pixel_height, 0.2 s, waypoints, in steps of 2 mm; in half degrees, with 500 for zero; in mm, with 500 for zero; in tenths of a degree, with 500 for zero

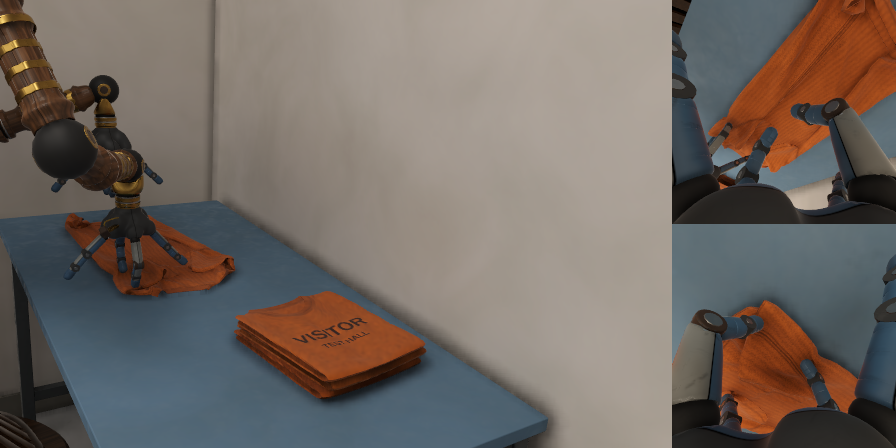R -481 655 1566, 0 100 0, -54 0 84, 85, tips 0 -52 179, 146 0 157, 0 52 179, -143 0 160. L -613 513 1832, 6 99 -9, -56 11 82, 35, tips 0 27 179, 146 0 158, 0 -28 179, -146 0 157. Base. Camera 1489, 2 30 96, 100 -7 0

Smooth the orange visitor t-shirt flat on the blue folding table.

R128275414500501500501t500500500i500500500m500501500r497500497 L110190488498514498501i500500501m500499500r501500501 B500500500
